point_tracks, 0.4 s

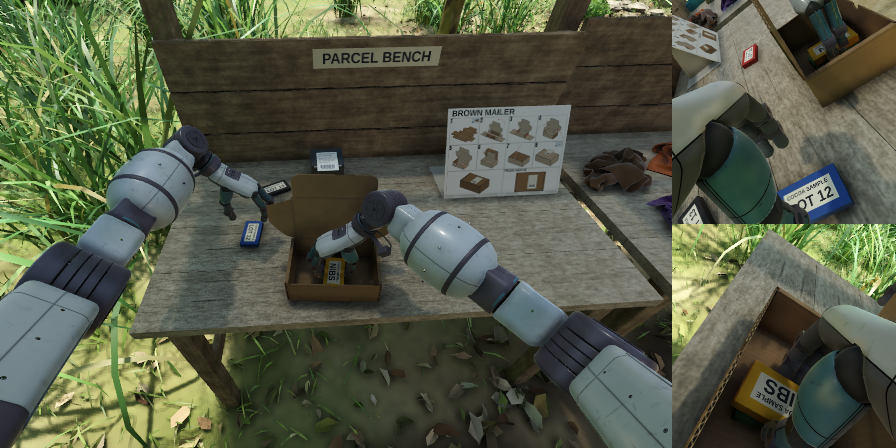R -6 129 884, 0 70 71, -100 -4 4, 51, tips 22 21 154, 29 93 155, 6 93 155. L -260 -27 961, 1 69 72, -100 2 -1, 72, tips 21 -11 153, 30 -104 155, 5 -104 155. Base. Head 0 46. Camera 765, 0 -70 -72
0: (332.7, 241.2, 0.799)
1: (345.9, 270.8, 0.883)
2: (319.8, 269.6, 0.886)
3: (0.022, 0.021, 0.154)
4: (0.029, 0.093, 0.155)
5: (0.006, 0.093, 0.155)
10: (238.3, 182.4, 0.874)
11: (231.6, 214.3, 0.961)
12: (262.8, 213.8, 0.961)
13: (0.021, -0.011, 0.153)
14: (0.030, -0.104, 0.155)
15: (0.005, -0.104, 0.155)
base: (0.000, 0.000, 0.000)
head: (0.000, 0.799)

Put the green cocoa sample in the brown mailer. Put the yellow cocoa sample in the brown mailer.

0: (332.6, 237.9, 0.791)
1: (346.5, 268.2, 0.875)
2: (319.0, 266.9, 0.878)
3: (0.021, 0.019, 0.154)
4: (0.030, 0.095, 0.155)
5: (0.006, 0.095, 0.155)
10: (242.5, 199.8, 0.918)
11: (235.9, 228.7, 1.005)
12: (265.6, 228.7, 1.004)
13: (0.021, -0.011, 0.154)
14: (0.030, -0.105, 0.155)
head: (-0.002, 0.799)
